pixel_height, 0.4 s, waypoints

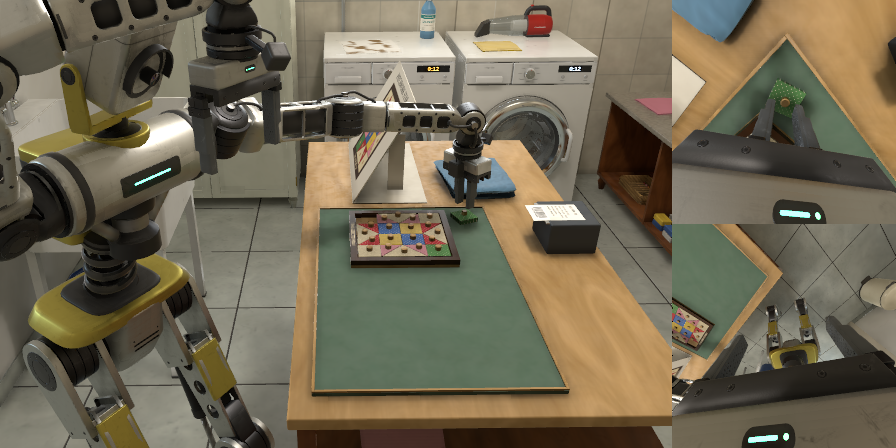R -123 305 770, 0 100 0, -56 0 -83, 110. L 306 685 1382, 4 100 3, 57 0 -82, 25. Base. Camera 743, 0 48 88, 100 1 0

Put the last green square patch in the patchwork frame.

R241147438 L464208035501500500500 B500500500
